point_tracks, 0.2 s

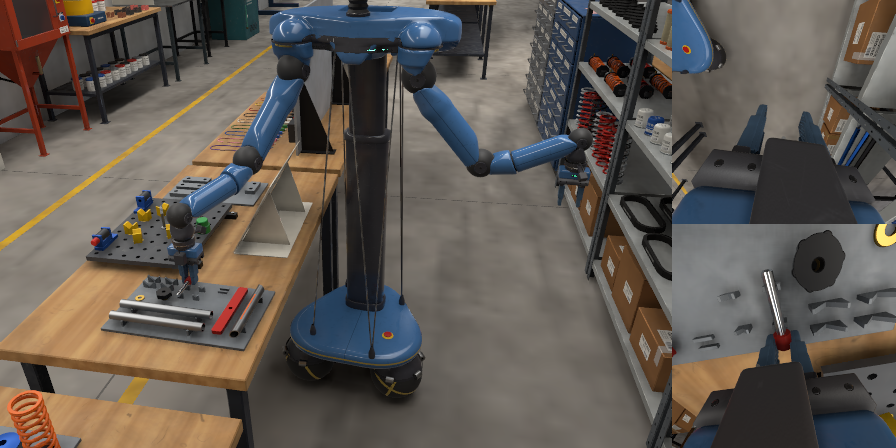R -455 171 1774, 1 88 48, -97 -10 21, 21. L 795 -76 1944, 3 88 48, 96 11 -26, 47. Base. Camera 1028, -2 -88 -48
0: (183.6, 244.8, 1.716)
1: (195.1, 278.6, 1.770)
2: (183.1, 277.1, 1.778)
10: (573.8, 168.4, 1.887)
11: (578.3, 201.8, 1.936)
12: (557.3, 199.9, 1.953)
base: (0.000, 0.000, 0.000)

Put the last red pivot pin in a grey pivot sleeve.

0: (183.2, 243.2, 1.715)
1: (193.2, 276.9, 1.769)
2: (184.1, 275.8, 1.776)
10: (573.8, 168.4, 1.887)
11: (578.3, 201.8, 1.936)
12: (557.3, 199.8, 1.953)
